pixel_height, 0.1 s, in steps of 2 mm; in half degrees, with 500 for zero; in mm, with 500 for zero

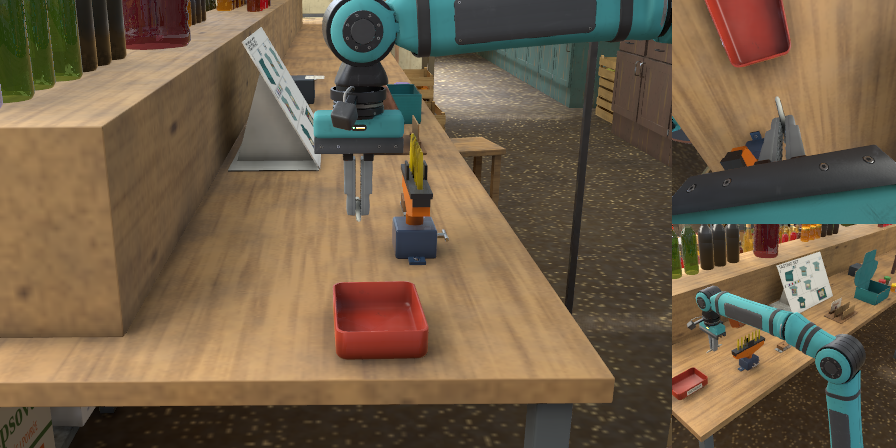R 27 291 969, 0 100 1, -100 0 -1, 6. Camera 1290, 0 31 95, 100 1 0

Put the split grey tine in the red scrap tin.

R366217499499500500494
